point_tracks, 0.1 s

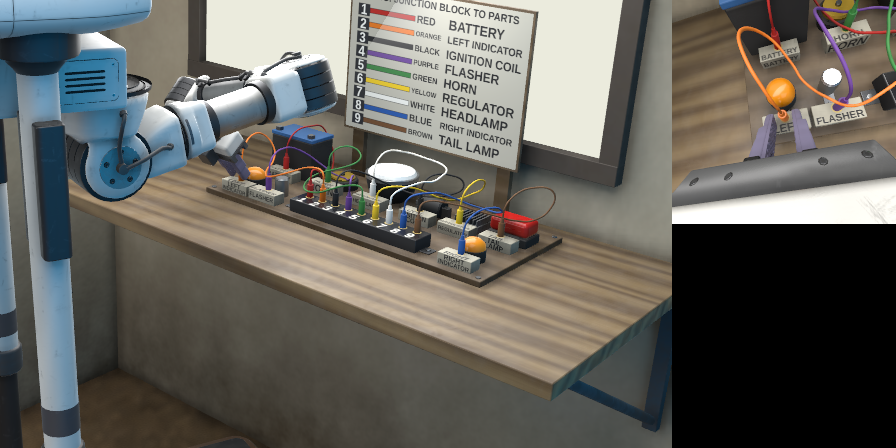R -198 -107 2123, 36 56 74, 77 26 -58, 23. Base. Camera 727, 5 -93 -36
0: (210.3, 132.8, 2.034)
1: (229.4, 167.6, 2.135)
2: (244.8, 172.6, 2.110)
base: (0.000, 0.000, 0.000)

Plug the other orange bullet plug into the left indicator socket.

0: (206.3, 126.3, 2.020)
1: (225.8, 161.7, 2.122)
2: (241.2, 166.6, 2.097)
